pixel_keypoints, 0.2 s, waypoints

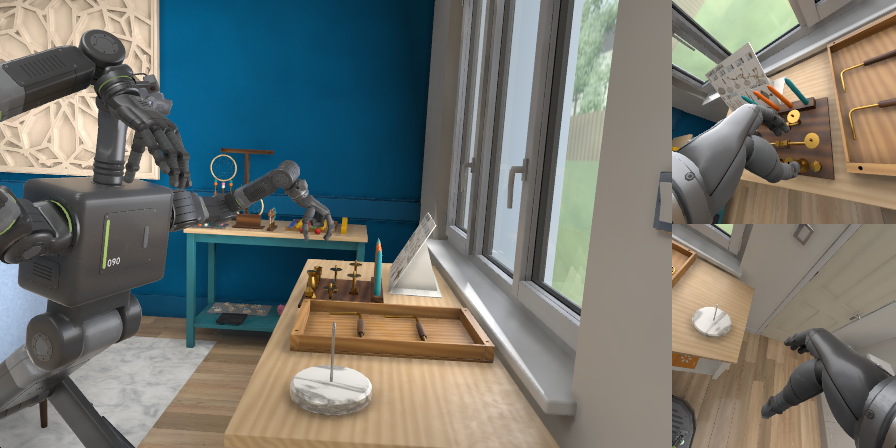R -303 -77 824, -4 99 13, 93 9 -36, 96, tips 15 -12 123, 21 106 124, 4 106 125, -13 107 122, -28 104 102. L -61 40 1571, -5 99 14, -91 1 -41, 51, tips 15 -14 124, 24 -78 126, 6 -81 125, -10 -40 66, -22 -39 60. Base. Camera 499, 5 -99 -14

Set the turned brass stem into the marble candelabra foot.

R320322500 L480477522471532520486530523t500497500i500504500m500504500r500500500l501501500 B500500500
